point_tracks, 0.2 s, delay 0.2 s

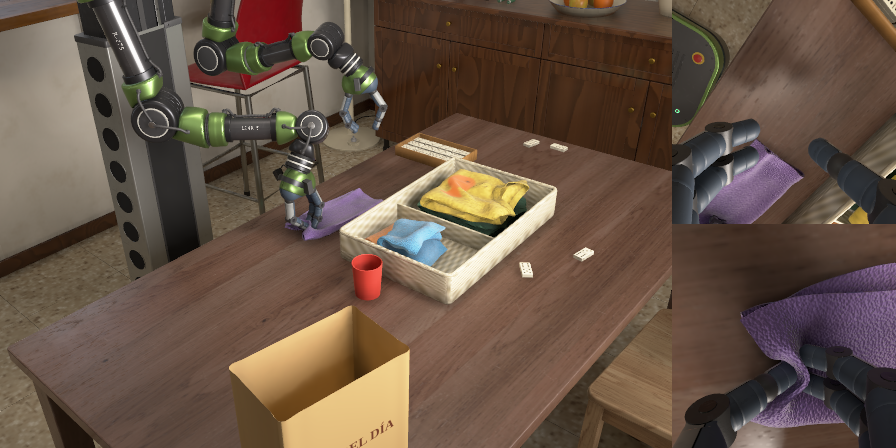R -74 4 1658, 13 84 53, 71 -45 54, 0, tips 0 2 142, 12 19 145, -12 17 146. L 75 -255 1824, 14 90 42, 97 -5 -22, 36, tips 0 27 145, 12 -26 146, -12 -26 147. Base. Camera 864, -4 -86 -51
0: (295.7, 180.1, 1.594)
1: (300.5, 226.5, 1.652)
2: (306.8, 222.7, 1.663)
3: (0.000, 0.002, 0.142)
4: (0.012, 0.019, 0.145)
5: (-0.012, 0.017, 0.146)
10: (358.1, 78.5, 1.774)
11: (374.8, 123.2, 1.818)
12: (353.3, 125.0, 1.830)
13: (0.000, 0.027, 0.145)
14: (0.012, -0.026, 0.146)
15: (-0.012, -0.026, 0.147)
base: (0.000, 0.000, 0.000)

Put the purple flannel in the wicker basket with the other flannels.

0: (295.1, 175.4, 1.588)
1: (300.2, 222.0, 1.647)
2: (306.3, 218.0, 1.658)
3: (0.000, 0.023, 0.126)
4: (0.012, -0.002, 0.137)
5: (-0.012, -0.007, 0.135)
10: (358.1, 78.5, 1.774)
11: (374.7, 123.3, 1.818)
12: (353.3, 125.0, 1.830)
13: (0.000, 0.027, 0.146)
14: (0.012, -0.027, 0.146)
